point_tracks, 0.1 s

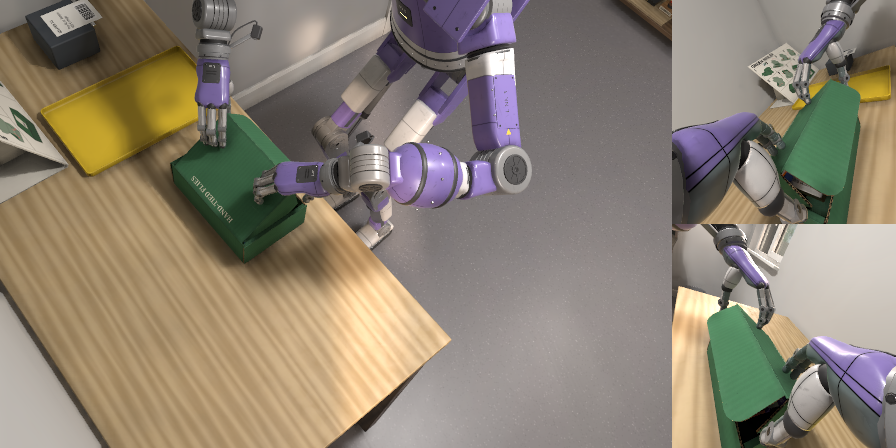R -231 -200 1310, -3 66 75, -4 75 -66, 76, tips 16 2 125, 20 94 126, 4 92 126, -12 93 122. L -100 -61 1253, -31 36 88, 95 21 25, 76, tips 15 -2 124, 21 -94 125, 4 -92 125, -13 -92 122. Base. Camera 1201, 13 -49 -87
0: (216.2, 76.7, 1.220)
1: (225.9, 110.5, 1.342)
2: (218.6, 141.0, 1.278)
3: (0.016, 0.002, 0.125)
4: (0.020, 0.094, 0.126)
5: (0.004, 0.092, 0.126)
6: (-0.012, 0.093, 0.122)
10: (300.0, 164.9, 1.147)
11: (307.2, 197.2, 1.265)
12: (259.8, 186.4, 1.241)
13: (0.015, -0.002, 0.124)
14: (0.021, -0.094, 0.125)
15: (0.004, -0.092, 0.125)
16: (-0.013, -0.092, 0.122)
base: (0.000, 0.000, 0.000)

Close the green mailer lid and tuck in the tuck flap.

0: (219.2, 74.7, 1.220)
1: (231.9, 106.1, 1.346)
2: (219.0, 139.8, 1.279)
3: (0.015, -0.001, 0.125)
4: (0.021, 0.097, 0.126)
5: (0.004, 0.094, 0.126)
6: (-0.012, 0.095, 0.122)
10: (302.2, 161.9, 1.148)
11: (313.1, 192.4, 1.268)
12: (261.7, 186.3, 1.241)
13: (0.015, -0.001, 0.124)
14: (0.022, -0.095, 0.125)
15: (0.004, -0.093, 0.125)
16: (-0.013, -0.093, 0.122)
